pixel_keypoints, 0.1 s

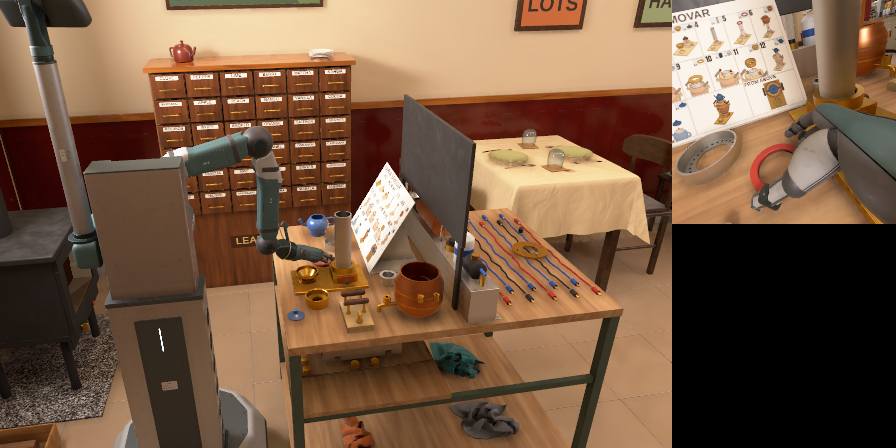R -52 121 1956, 37 22 90, 89 19 -41, 60, tips 15 -4 125, 15 98 125, 6 43 74. Base. Camera 974, -1 -90 -43

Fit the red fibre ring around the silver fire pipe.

R472541501474546502496554500t500500500i500500500m500500500 B500500500
